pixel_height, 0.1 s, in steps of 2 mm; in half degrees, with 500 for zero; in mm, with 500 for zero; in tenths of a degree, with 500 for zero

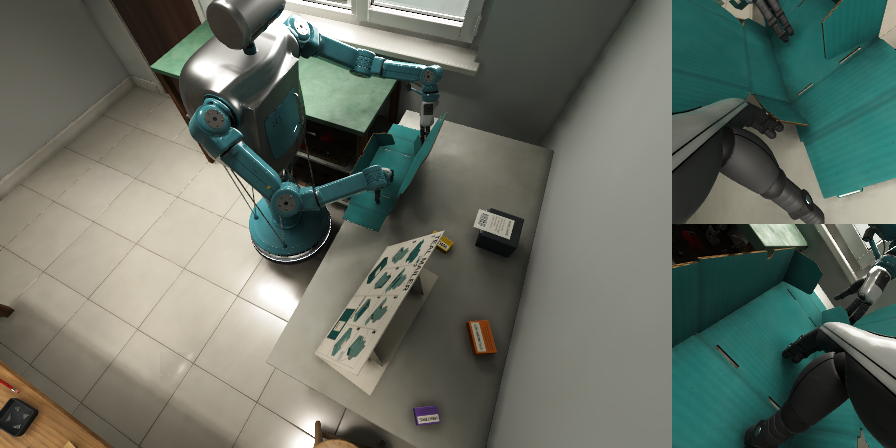R 120 1010 743, 11 99 -3, 39 -1 92, 96, tips 16 -8 123, 21 100 126, 4 106 125. L 307 985 1005, 16 98 11, 15 -13 98, 96, tips 15 12 123, 21 -105 124, 4 -107 125. Base. Camera 1805, -5 86 51, 100 6 0

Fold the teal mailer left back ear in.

R381192390497501503485t503502501i501489502 L416132413486514506500t500500501i501500500m500500500 B500500500
